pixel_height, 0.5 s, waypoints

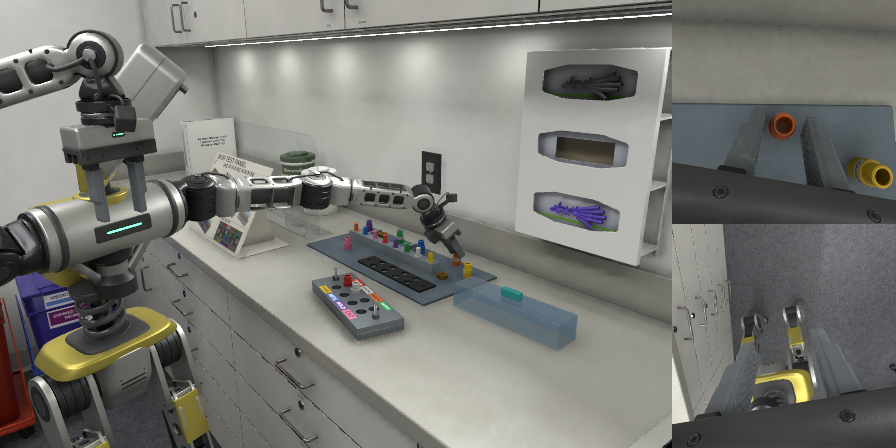R -314 204 740, 0 100 0, -63 0 -78, 47. L 321 561 1440, 52 83 21, 38 0 -92, 32. Base. Camera 610, -1 31 95, 100 4 0

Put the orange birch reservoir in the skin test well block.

R120207406 L455251048500500500468 B500500500
